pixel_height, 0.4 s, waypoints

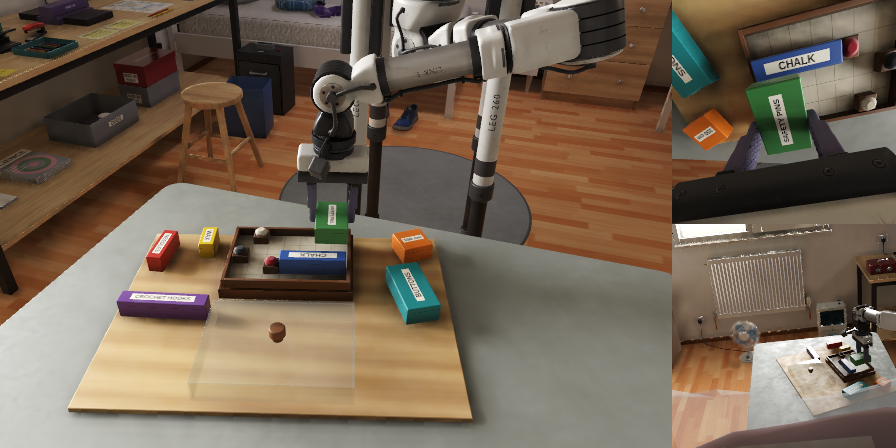R -4 508 785, -1 100 1, -100 -2 2, 54. Base. Camera 613, 0 56 83, 100 -1 0

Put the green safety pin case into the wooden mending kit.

R329216094498501500489
